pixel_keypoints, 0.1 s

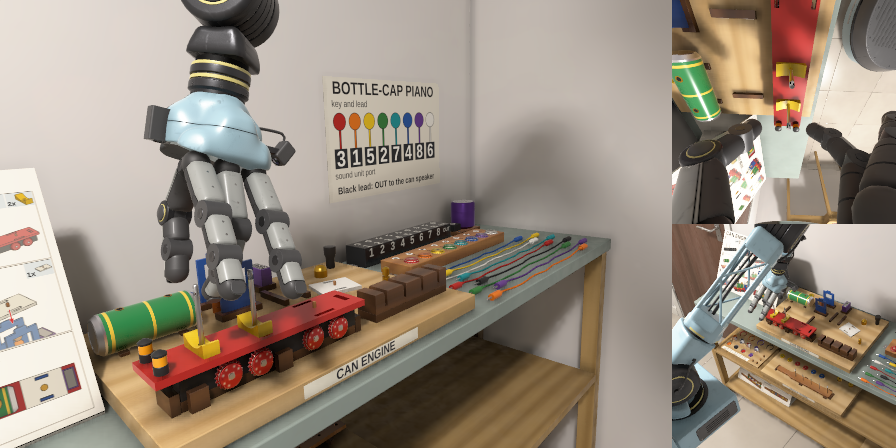R -143 47 459, -14 99 2, 67 11 -74, 60, tips 0 -43 176, 30 124 158, 0 41 178, -30 124 157. Camera 280, -6 -98 -19

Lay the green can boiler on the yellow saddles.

R355356549326515550359531549t500499500i500501499m500501500
